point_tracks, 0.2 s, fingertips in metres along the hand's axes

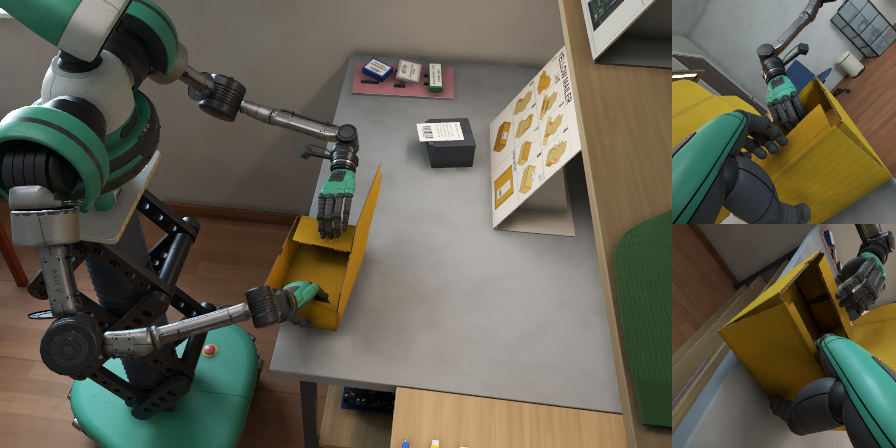R -56 201 1492, 39 65 66, 14 -74 65, 3, tips 16 40 123, 21 59 125, 4 58 124, -12 58 121, -27 58 109. L -10 12 1617, 3 99 17, 29 -17 94, 67, tips 15 -6 124, 21 -90 125, 4 -88 125, -12 -88 122, -28 -89 109. Base. Camera 2000, -1 -72 -70
0: (283.0, 285.1, 1.413)
1: (307.1, 323.7, 1.484)
2: (308.9, 314.4, 1.499)
3 thumb: (0.016, 0.040, 0.123)
4 index: (0.021, 0.059, 0.125)
5 middle: (0.004, 0.058, 0.124)
6 ring: (-0.012, 0.058, 0.121)
7 little: (-0.027, 0.058, 0.109)
10: (328.9, 175.7, 1.597)
11: (335.9, 225.0, 1.658)
12: (324.6, 231.8, 1.576)
13 thumb: (0.015, -0.006, 0.124)
14 index: (0.021, -0.090, 0.125)
15 middle: (0.004, -0.088, 0.125)
16 ring: (-0.012, -0.088, 0.122)
17 little: (-0.028, -0.089, 0.109)
base: (0.000, 0.000, 0.000)

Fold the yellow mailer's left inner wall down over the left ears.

0: (283.1, 285.1, 1.413)
1: (307.4, 322.8, 1.486)
2: (309.0, 314.8, 1.499)
3 thumb: (0.019, 0.064, 0.112)
4 index: (0.020, 0.045, 0.120)
5 middle: (0.004, 0.049, 0.120)
6 ring: (-0.012, 0.057, 0.121)
7 little: (-0.027, 0.057, 0.109)
10: (329.1, 176.7, 1.596)
11: (336.5, 225.5, 1.658)
12: (325.5, 232.9, 1.580)
13 thumb: (0.015, -0.011, 0.124)
14 index: (0.021, -0.091, 0.125)
15 middle: (0.004, -0.084, 0.125)
16 ring: (-0.012, -0.084, 0.122)
17 little: (-0.028, -0.087, 0.109)
